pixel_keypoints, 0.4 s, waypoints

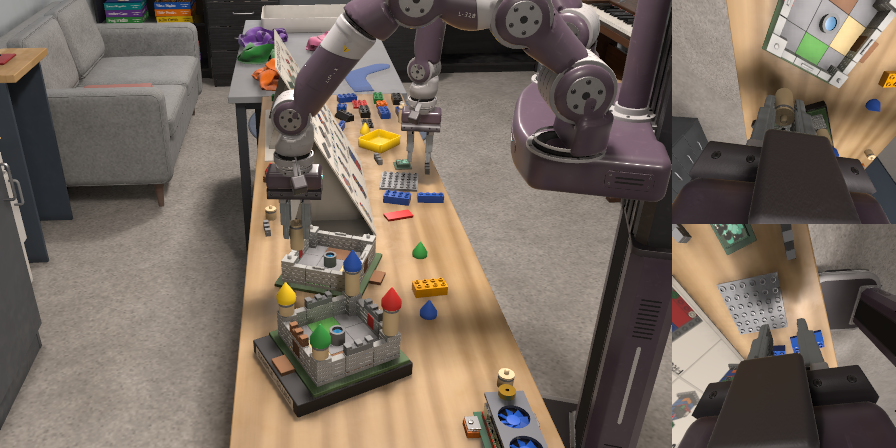R 209 -171 1730, 0 88 48, 99 6 -12, 34. L -72 11 1255, 1 88 48, 100 1 -4, 24. Base. Camera 770, 0 -88 -48

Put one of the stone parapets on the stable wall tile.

R593323548580387546600388547 L450417548457503547447502546
